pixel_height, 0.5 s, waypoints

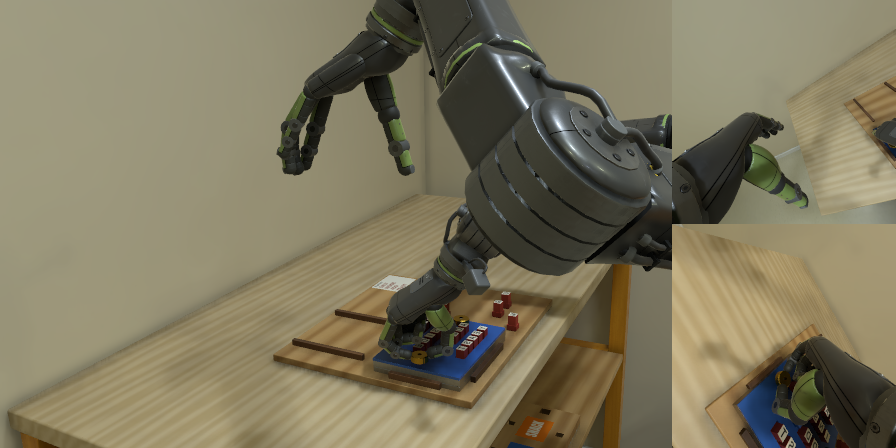R 95 475 935, 8 99 12, -99 6 16, 10, tips 16 28 106, 18 63 108, 6 43 71, -10 40 63, -21 40 57. L 9 145 744, 0 100 0, 91 0 -41, 96, tips 15 12 123, 21 -106 124, 4 -106 125, -13 -107 122, -28 -104 102. Base. Camera 515, -1 27 96, 100 5 0

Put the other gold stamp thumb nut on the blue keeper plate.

R417359039509610513490t502506498i501493497m500501497r500502496l500501497 L350162369500500500500 B499500500
